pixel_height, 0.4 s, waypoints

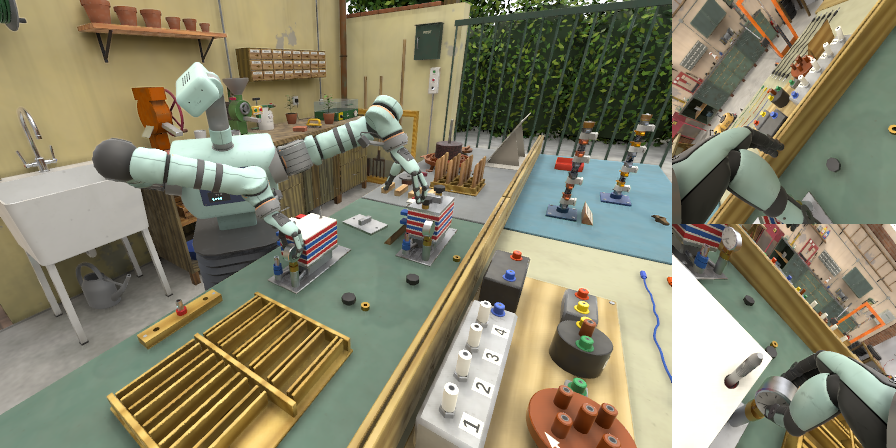R -129 425 709, 1 100 -1, 80 -1 -60, 15, tips 14 26 103, 19 54 105, 5 54 104. L 163 289 764, -9 99 11, -75 -14 65, 81, tips 13 10 103, 18 -89 104, 3 -90 105. Base. Camera 537, -1 44 90, 100 3 0

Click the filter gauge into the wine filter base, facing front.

R291252110500500501486t504535481i499482493m499484492 L402193248500500500500 B500500499
